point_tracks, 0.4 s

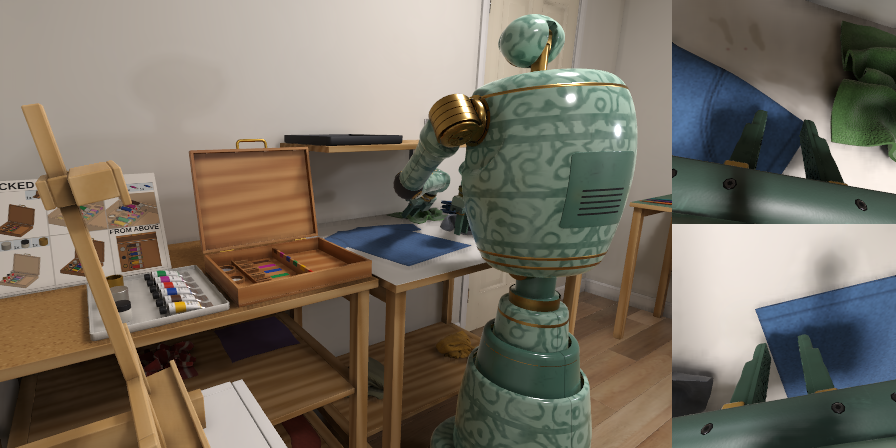R 427 22 1402, -9 94 34, -77 15 -62, 30. L 296 -40 1670, -39 58 72, 83 -13 55, 35. Base. Camera 397, 0 -97 -23
0: (467.0, 195.7, 1.362)
1: (464.2, 228.2, 1.418)
2: (455.8, 230.6, 1.387)
10: (423.7, 194.4, 1.584)
11: (412.7, 212.3, 1.685)
12: (402.8, 213.8, 1.655)
base: (0.000, 0.000, 0.000)

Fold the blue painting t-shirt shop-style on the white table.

0: (466.8, 204.5, 1.369)
1: (464.0, 236.5, 1.425)
2: (455.7, 239.1, 1.394)
10: (422.9, 200.7, 1.596)
11: (412.1, 218.1, 1.697)
12: (402.3, 219.7, 1.667)
